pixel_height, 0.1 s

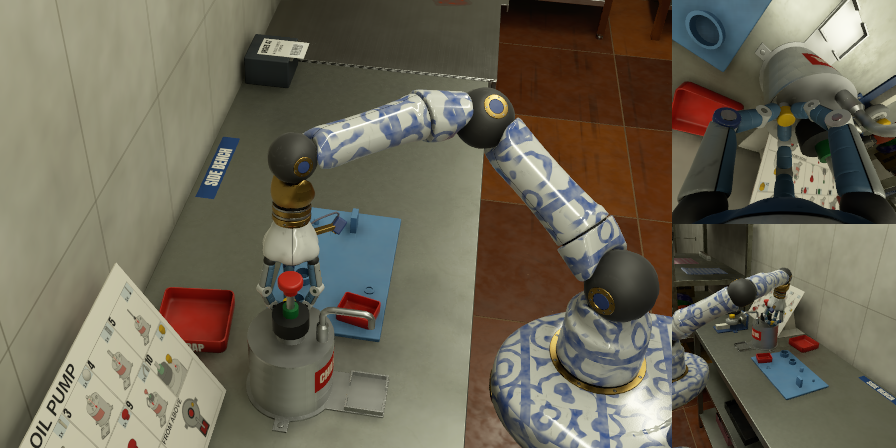R -50 1015 984, -2 98 -21, 9 -21 -97, 15, tips 0 -13 143, 13 10 145, -14 9 145. Base. Camera 1159, 2 65 76, 100 -2 0

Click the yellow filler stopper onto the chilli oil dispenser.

R288303140501500499486t500517490i473483481m527484482 B500500500
